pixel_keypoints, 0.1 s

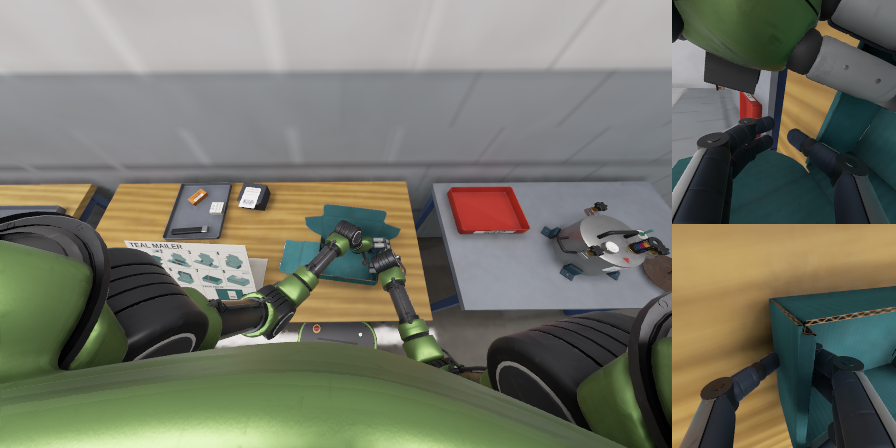R 170 197 964, -27 26 93, -96 -20 -22, 6, tips 0 -12 144, 12 11 145, -12 12 144. L 198 100 933, 86 17 48, -50 44 75, 14, tips 0 12 144, 12 -19 147, -12 -19 147. Base. Camera 983, 0 -46 -89

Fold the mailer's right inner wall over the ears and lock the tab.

R552564500540568498537567501t500508497i500487494m500490496 L523530507543539511549532502t500512504i500500500m500500500 B500500500
